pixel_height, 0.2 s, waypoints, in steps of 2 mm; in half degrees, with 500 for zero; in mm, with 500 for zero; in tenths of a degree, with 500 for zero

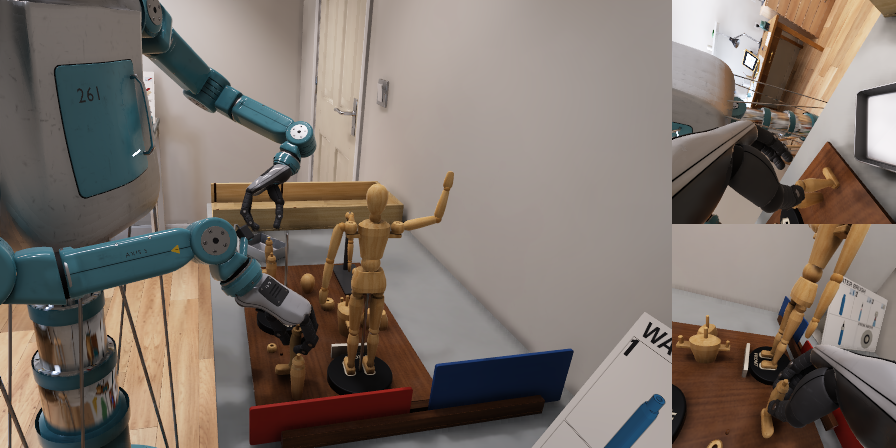R -39 476 682, 12 95 28, 92 0 -39, 11, tips 16 34 124, 24 62 125, 6 59 125. L -135 429 1068, 17 87 -45, 93 0 36, 34, tips 15 -22 124, 24 -71 125, 6 -71 125. Base. Camera 1333, 2 36 93, 100 -6 0

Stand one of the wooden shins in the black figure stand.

R285323440500500500489t501511497i499493498m500496498 L265223452500499500501t500501500i500500500m500500500 B500500500
